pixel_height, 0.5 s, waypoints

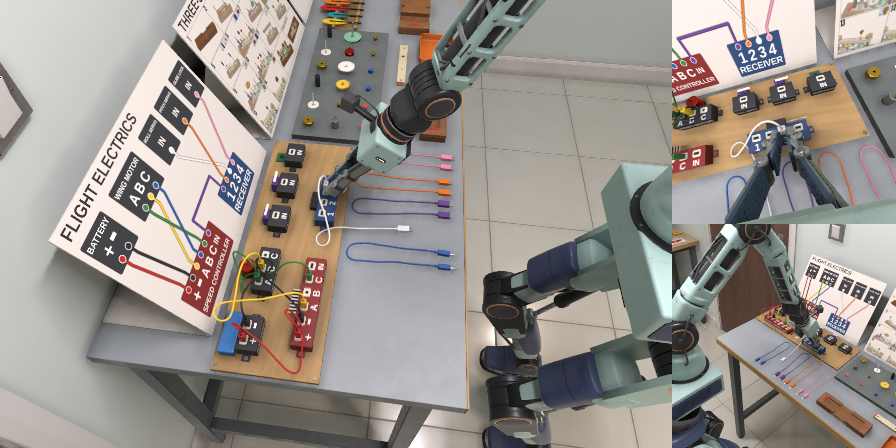R -6 705 585, -52 85 8, 14 -1 99, 11. Base. Camera 764, -1 82 57, 100 1 0

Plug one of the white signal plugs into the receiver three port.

R335186048500500500489 B500500500
